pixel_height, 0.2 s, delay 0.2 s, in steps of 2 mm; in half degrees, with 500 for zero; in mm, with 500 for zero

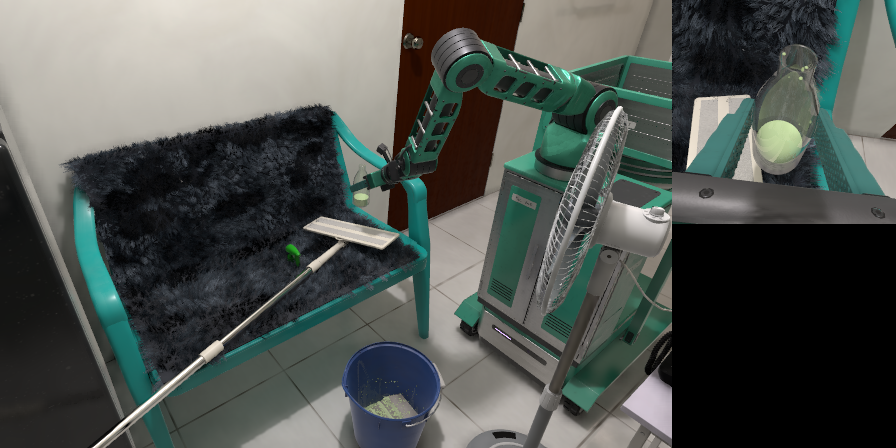R 91 713 1384, -48 58 66, 81 -1 59, 59. Camera 1331, 0 53 85, 100 0 0

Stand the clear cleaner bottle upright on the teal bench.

R359194280501505501494
